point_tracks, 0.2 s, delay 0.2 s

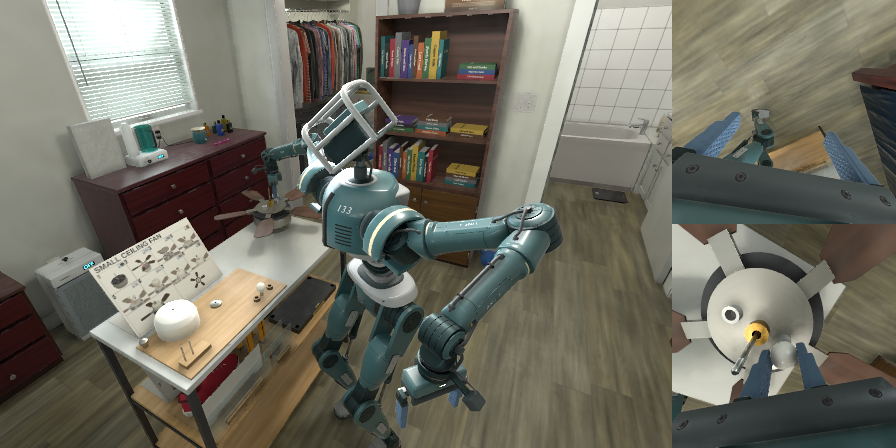R -312 -152 1798, 5 87 49, -19 -48 86, 32. L 185 372 701, 3 87 49, -94 19 -29, 110. Base. Camera 906, -4 -87 -49
0: (270.9, 171.4, 1.739)
1: (274.5, 195.5, 1.775)
2: (274.1, 191.4, 1.821)
10: (434.1, 368.9, 0.642)
11: (398.5, 420.1, 0.683)
12: (454.6, 397.8, 0.720)
base: (0.000, 0.000, 0.000)

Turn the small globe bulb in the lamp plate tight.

0: (270.9, 171.4, 1.739)
1: (274.0, 195.4, 1.776)
2: (274.5, 191.4, 1.819)
10: (434.2, 369.1, 0.642)
11: (398.6, 420.3, 0.683)
12: (454.7, 398.0, 0.720)
